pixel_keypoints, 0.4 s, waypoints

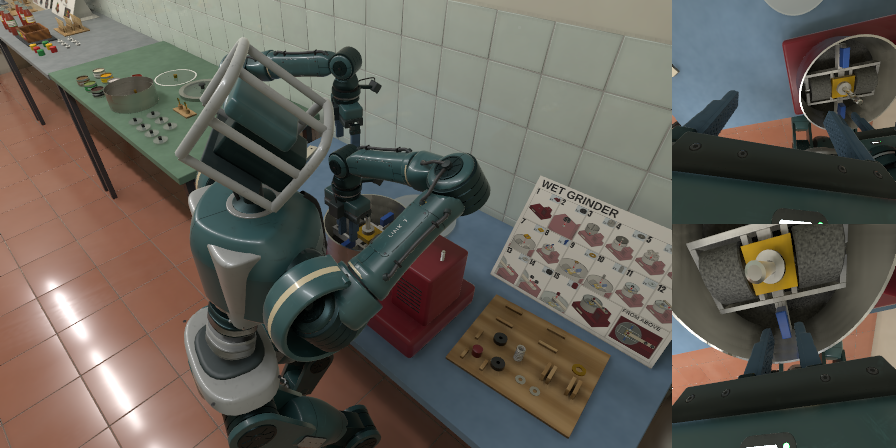R 29 22 1114, 3 76 65, 68 46 -57, 28. L 29 -210 1171, 3 76 65, 31 61 -73, 110. Base. Camera 952, -4 -76 -65

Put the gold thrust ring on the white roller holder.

R521419442511474452531493441 L509313500 B500500500
